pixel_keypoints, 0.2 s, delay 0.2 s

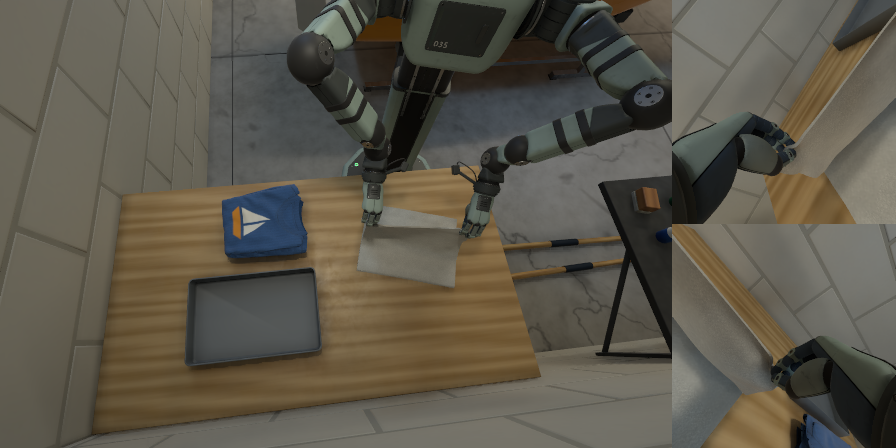R 102 -13 924, -7 60 80, -5 80 -60, 0, tips 13 38 102, 18 43 104, 3 47 106, -10 42 102. L 358 16 912, -9 60 80, 22 -77 60, 0, tips 13 -38 101, 18 -49 104, 3 -50 104, -11 -47 102. Base. Camera 982, 3 -35 -94

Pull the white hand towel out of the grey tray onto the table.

R541441555535482545535489544t502509496i499495498m501496498r500500500 L638456561621496550621503550t502492497i499508497m500501500r500500500 B500500500
